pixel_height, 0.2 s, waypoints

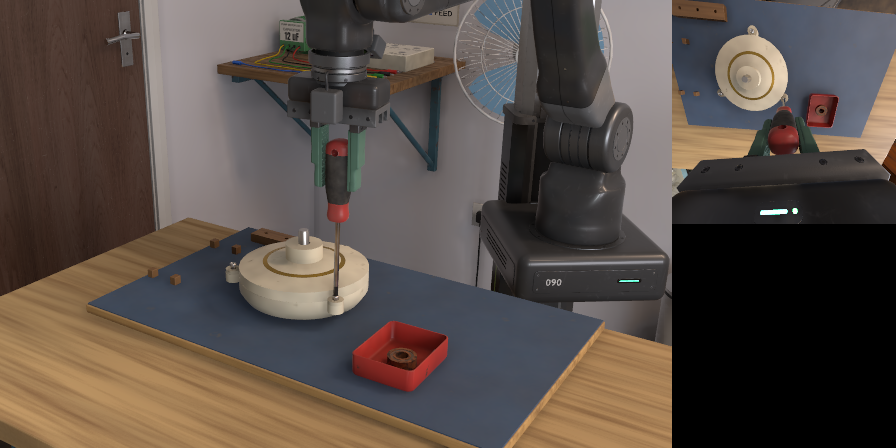R 5 313 972, 0 100 1, 92 1 -40, 31. Camera 529, 0 36 93, 100 -1 0

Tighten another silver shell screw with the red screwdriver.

R337179213499558500490
